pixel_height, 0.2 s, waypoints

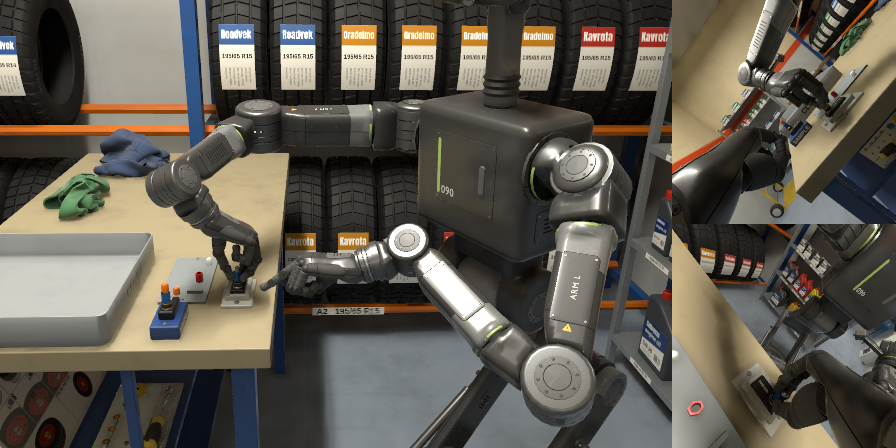R -183 526 1067, 0 100 0, 92 0 39, 5, tips 15 36 124, 23 56 125, 6 56 125, -10 43 56, -22 42 51. L -68 523 937, -56 82 -14, 83 53 -17, 0, tips 32 -78 95, 28 -106 124, 5 -40 64, -10 -38 59, -22 -37 55. Base. Camera 580, 0 37 93, 100 -1 0

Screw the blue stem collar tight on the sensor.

R236272054500512500495t501511496i499495498m500493497r500499501l500500500 L292305057t500500500i500496498m500500500r500499500l500500500 B500500500
